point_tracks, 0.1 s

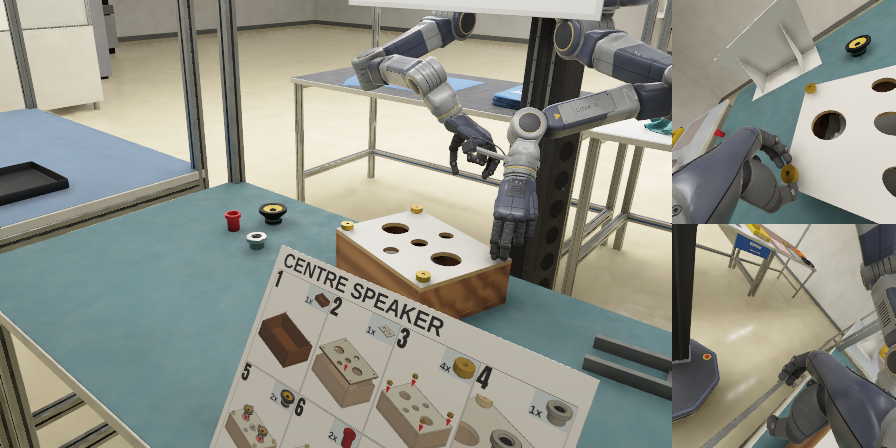R 307 -122 1338, -1 91 41, 97 11 -23, 50, tips 14 14 124, 23 79 125, 6 80 125, -10 40 66, -22 39 59. L 314 48 1118, -1 91 41, 31 -38 87, 27, tips 15 -25 124, 24 -68 125, 6 -67 125, -10 -41 66, -22 -39 60. Base. Camera 1433, 1 -91 -41
0: (475.2, 118.0, 1.289)
1: (454.0, 168.4, 1.346)
2: (485.4, 171.2, 1.330)
3: (0.014, 0.014, 0.124)
4: (0.023, 0.079, 0.125)
5: (0.006, 0.080, 0.125)
6: (-0.010, 0.040, 0.066)
7: (-0.022, 0.039, 0.059)
10: (507.8, 189.1, 1.069)
11: (500.2, 243.0, 1.138)
12: (498.5, 253.3, 1.097)
13: (0.015, -0.025, 0.124)
14: (0.024, -0.068, 0.125)
15: (0.006, -0.067, 0.125)
16: (-0.010, -0.041, 0.066)
17: (-0.022, -0.039, 0.060)
base: (0.000, 0.000, 0.000)

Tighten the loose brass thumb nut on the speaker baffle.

0: (475.1, 118.0, 1.289)
1: (453.8, 168.3, 1.346)
2: (485.3, 171.2, 1.330)
10: (507.5, 189.2, 1.069)
11: (500.0, 243.6, 1.136)
12: (498.4, 252.8, 1.100)
13: (0.015, -0.026, 0.124)
14: (0.024, -0.063, 0.125)
15: (0.006, -0.063, 0.125)
17: (-0.021, -0.039, 0.060)
